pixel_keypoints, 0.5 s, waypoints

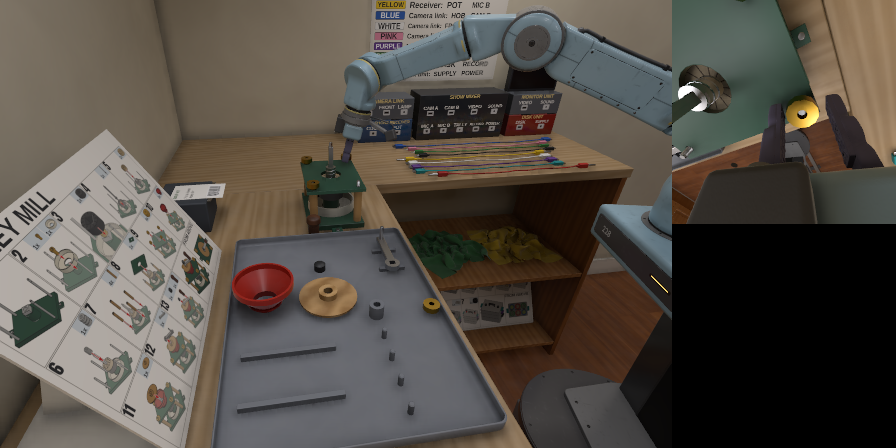R 25 -167 947, -23 83 50, 8 -50 86, 36. Camera 451, 0 -86 -50

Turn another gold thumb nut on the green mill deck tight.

R522323525522402513506393496
